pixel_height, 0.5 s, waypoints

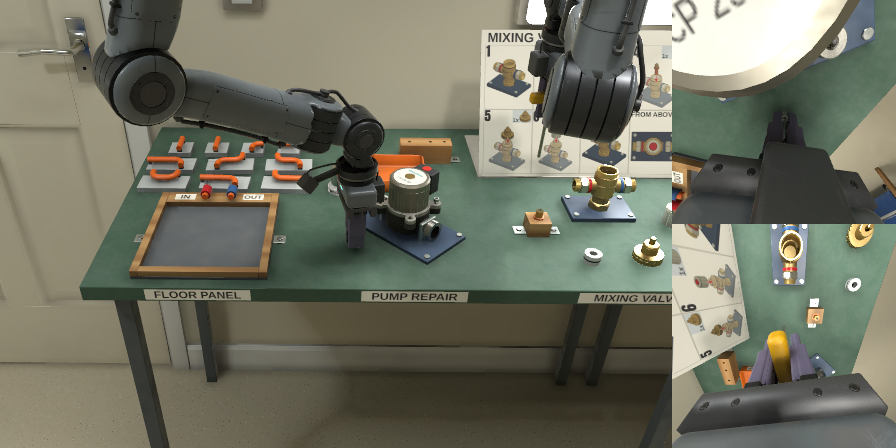R 378 503 1084, 0 100 0, 16 0 -99, 21. L 34 679 949, 0 100 0, 20 0 -98, 8. Base. Camera 701, 0 56 83, 100 0 0

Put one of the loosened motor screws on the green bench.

R547113198500500500494 L354237022500500500515 B500500500
